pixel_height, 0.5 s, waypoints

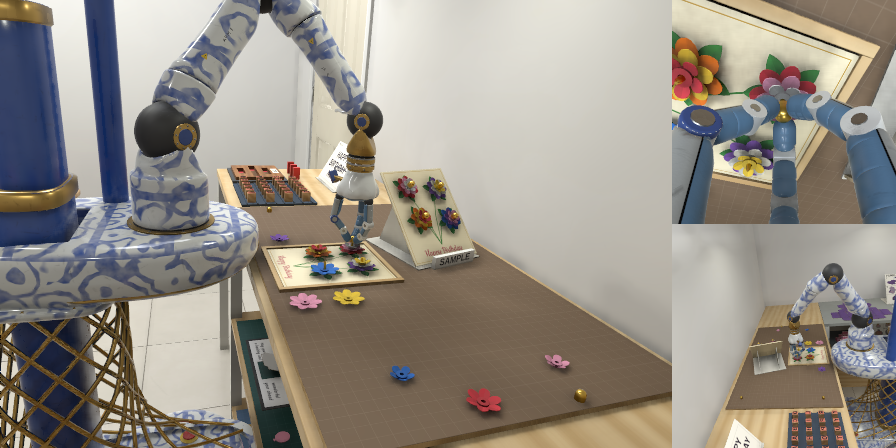R 63 346 955, -1 100 0, 99 1 11, 8, tips 0 -12 146, 11 5 146, -10 6 146. Base. Camera 402, 2 32 95, 100 -7 0

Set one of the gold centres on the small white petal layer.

R352237050500501499505t500498501i501501500m497501500 B499499500
